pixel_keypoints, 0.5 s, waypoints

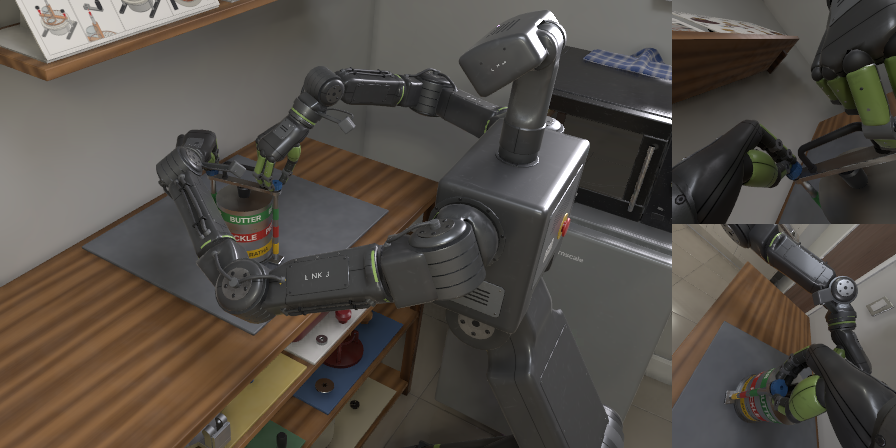R -125 -89 1399, -16 74 66, -76 33 -56, 18, tips 15 31 124, 24 64 125, 6 64 125, -10 40 59, -21 40 53. L -269 -128 1432, -2 35 94, -5 94 -35, 0, tips 15 -47 122, 25 -50 126, 6 -51 126, -10 -41 62, -21 -40 56. Base. Camera 933, 5 -83 -56

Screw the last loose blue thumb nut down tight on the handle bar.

R446364499448429501430439497t500495500i500505500m500506500r500500499l501500500 L365373502374419502375406502t500499500i497506498m500505497r500500499l500500499 B500500500
